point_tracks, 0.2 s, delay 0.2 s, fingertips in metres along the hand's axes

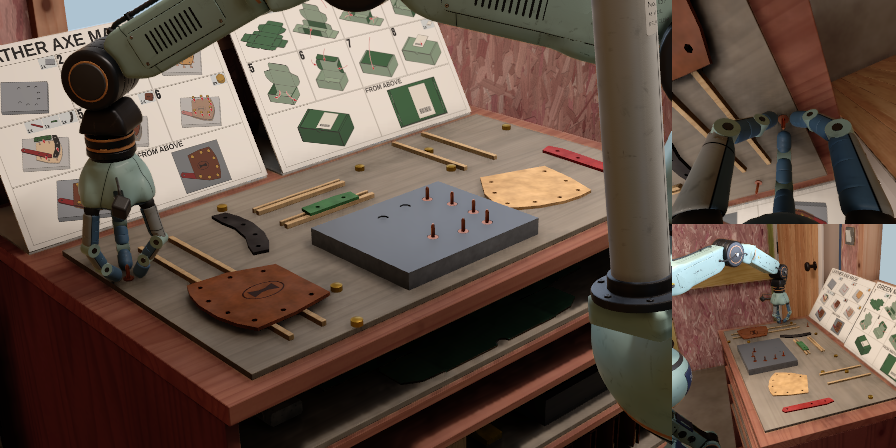R -265 52 1415, 4 92 40, -96 -7 26, 18, tips 0 -17 146, 15 8 146, -15 9 146. Base. Camera 630, -4 -92 -40
0: (114.1, 176.0, 1.367)
1: (139.3, 265.8, 1.410)
2: (111.6, 263.3, 1.420)
3 thumb: (0.000, -0.017, 0.146)
4 index: (0.015, 0.008, 0.146)
5 middle: (-0.015, 0.009, 0.146)
base: (0.000, 0.000, 0.000)

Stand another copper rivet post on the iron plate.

0: (114.1, 176.0, 1.367)
1: (136.4, 265.5, 1.411)
2: (114.6, 263.6, 1.419)
3 thumb: (0.000, -0.013, 0.146)
4 index: (0.011, 0.006, 0.146)
5 middle: (-0.012, 0.007, 0.146)
